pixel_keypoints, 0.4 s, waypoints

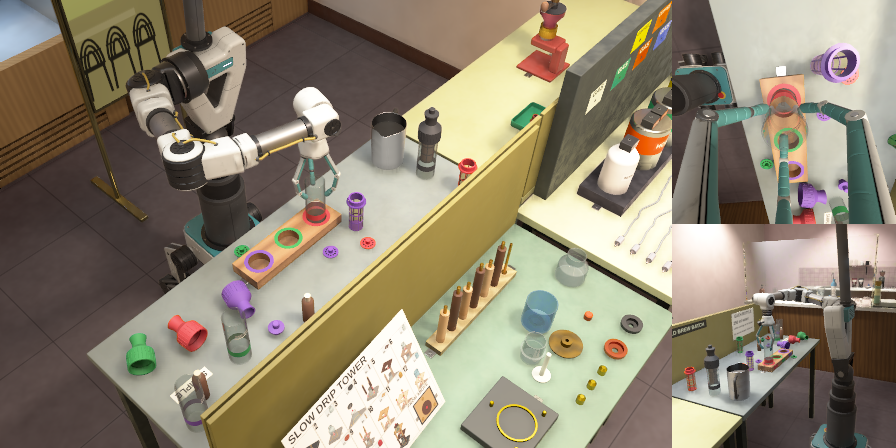R -59 -95 2014, 0 69 72, 21 70 -68, 52, tips 0 -32 199, 29 16 199, -29 16 199. Base. Camera 1546, -1 -68 -73

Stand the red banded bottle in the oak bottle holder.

R477397497476431499481459496t500497500i502502500m498502500
